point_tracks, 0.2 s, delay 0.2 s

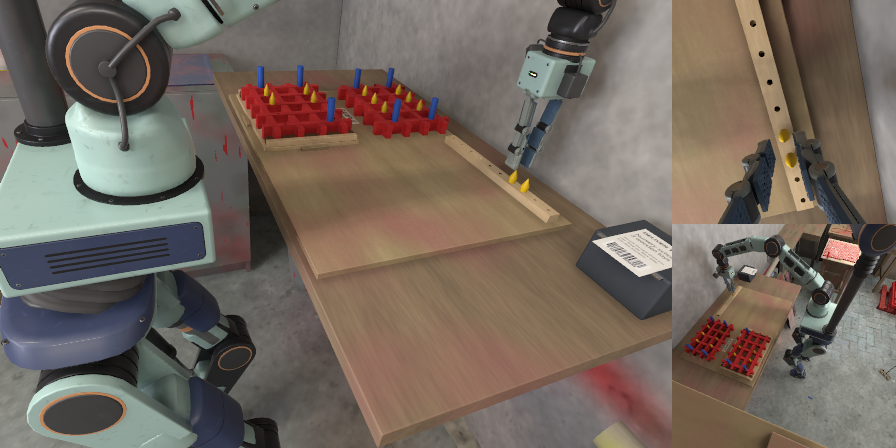R 349 -127 781, -10 81 58, 93 -14 35, 24. Base. Camera 1273, 10 -80 -59
0: (546.3, 91.8, 0.711)
1: (512.1, 156.2, 0.773)
2: (530.0, 154.1, 0.788)
base: (0.000, 0.000, 0.000)

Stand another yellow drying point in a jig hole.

0: (543.7, 97.9, 0.718)
1: (510.1, 161.1, 0.781)
2: (527.9, 159.0, 0.796)
